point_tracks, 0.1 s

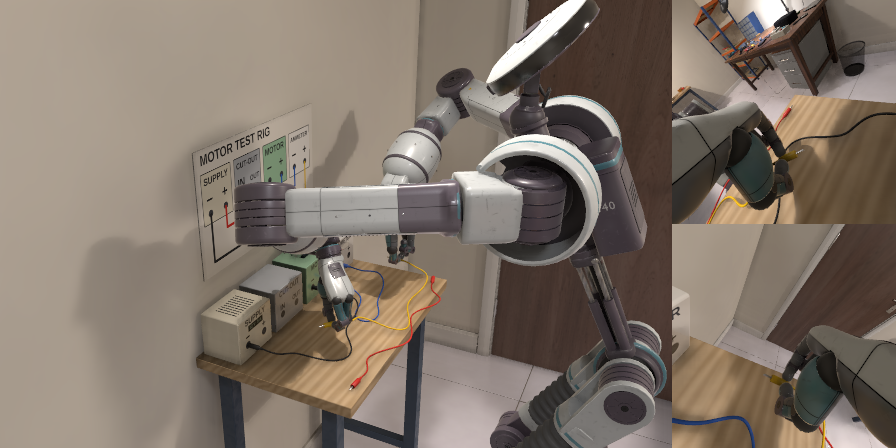R 189 111 1951, 1 92 39, 61 -31 73, 0, tips 24 46 133, 27 71 135, 9 55 79. L -2 251 1624, 0 92 39, -47 -34 81, 0, tips 24 -44 132, 27 -70 134, 9 -56 79. Base. Camera 931, 0 -92 -40
0: (400.4, 223.3, 1.904)
1: (397.2, 261.8, 1.944)
2: (400.8, 259.4, 1.958)
3: (0.024, 0.046, 0.133)
4: (0.027, 0.071, 0.135)
5: (0.009, 0.055, 0.079)
10: (334.1, 281.8, 1.577)
11: (332.3, 323.1, 1.632)
12: (336.1, 326.9, 1.616)
13: (0.024, -0.044, 0.132)
14: (0.027, -0.070, 0.134)
15: (0.009, -0.056, 0.079)
base: (0.000, 0.000, 0.000)

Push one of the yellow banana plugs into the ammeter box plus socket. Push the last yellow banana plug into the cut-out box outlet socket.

0: (395.6, 222.0, 1.911)
1: (392.4, 260.3, 1.950)
2: (395.7, 257.8, 1.966)
3: (0.025, 0.053, 0.129)
4: (0.028, 0.063, 0.131)
5: (0.009, 0.056, 0.079)
10: (334.0, 281.8, 1.577)
11: (332.2, 323.0, 1.632)
12: (336.1, 326.8, 1.616)
13: (0.025, -0.051, 0.129)
14: (0.028, -0.064, 0.131)
